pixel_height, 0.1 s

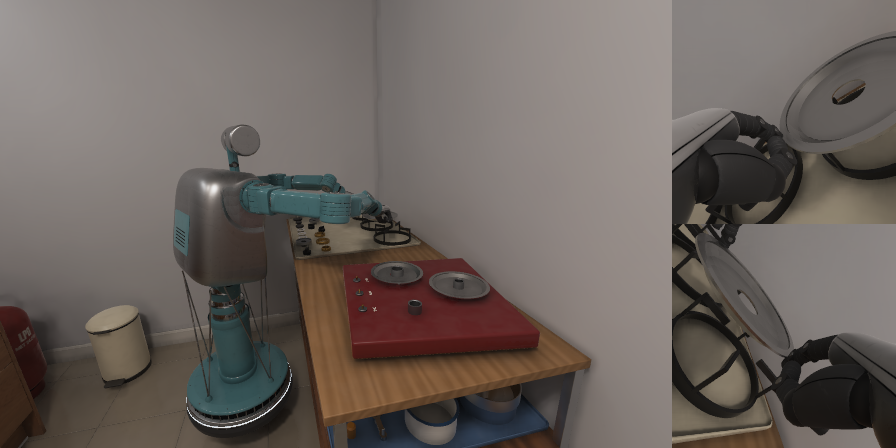R 204 416 1289, 34 92 17, 52 -34 78, 0, tips 32 78 95, 29 109 121, 5 40 64. L 86 409 1489, 19 98 2, -87 18 -47, 0, tips 33 -78 95, 29 -109 121, 5 -40 64. Base. Camera 529, -1 29 96, 100 5 0

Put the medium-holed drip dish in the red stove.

R386226114500498500500t500500500i505505497m500500500 L357214121500502500500t500500500i505499499m500501500 B499494481
